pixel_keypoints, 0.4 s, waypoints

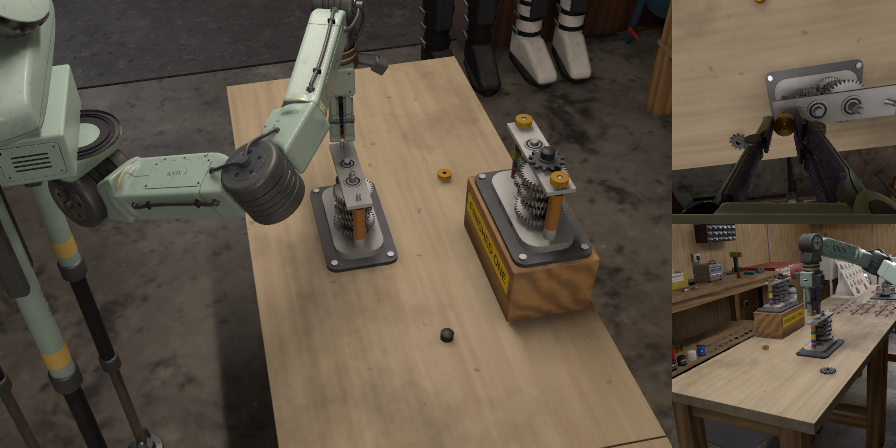R 11 -180 1491, 4 74 68, 3 67 -74, 26. Base. Camera 1054, -4 -74 -68

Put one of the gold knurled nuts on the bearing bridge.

R501275504503350501504367506 B500500500
